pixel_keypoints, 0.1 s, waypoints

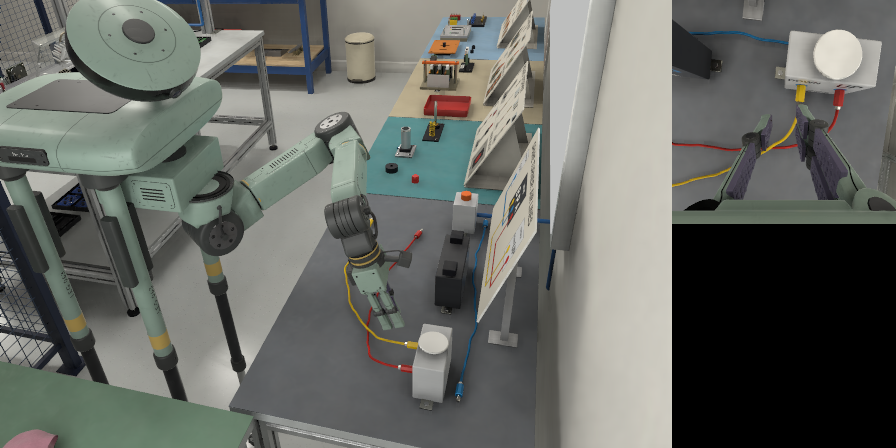R 116 184 1178, 38 80 46, -19 55 -81, 30. Base. Camera 918, -7 -83 -55

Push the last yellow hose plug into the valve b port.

R529552516553604516553629516 B499500500
